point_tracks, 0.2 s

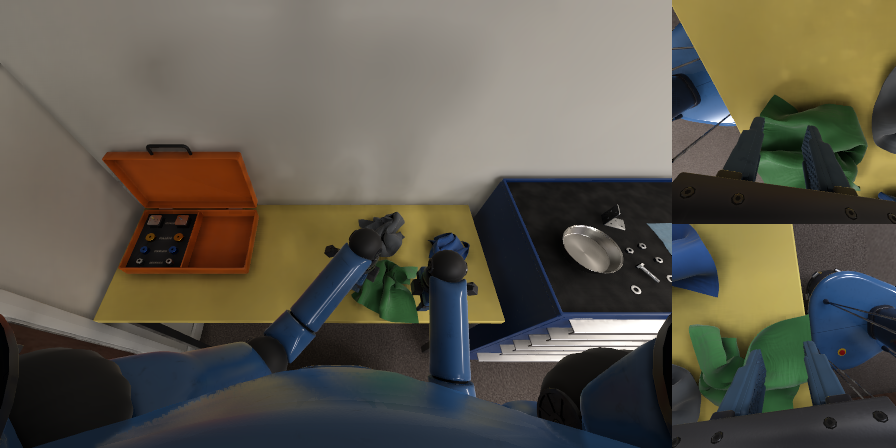R 241 213 790, 0 54 84, -1 84 -54, 41. L 68 166 820, 0 54 84, 51 -73 46, 41. Base. Head 0 57. Camera 887, 0 -54 -84
0: (432.3, 283.0, 0.689)
1: (418.3, 287.5, 0.806)
2: (421.7, 309.0, 0.773)
10: (361.1, 262.4, 0.719)
11: (362.8, 271.0, 0.834)
12: (352.9, 288.1, 0.806)
base: (0.000, 0.000, 0.000)
head: (0.000, 1.001)

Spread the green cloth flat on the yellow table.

0: (430.8, 282.1, 0.690)
1: (417.2, 286.9, 0.807)
2: (420.6, 308.3, 0.774)
10: (359.8, 261.7, 0.720)
11: (361.9, 270.5, 0.836)
12: (352.0, 287.6, 0.807)
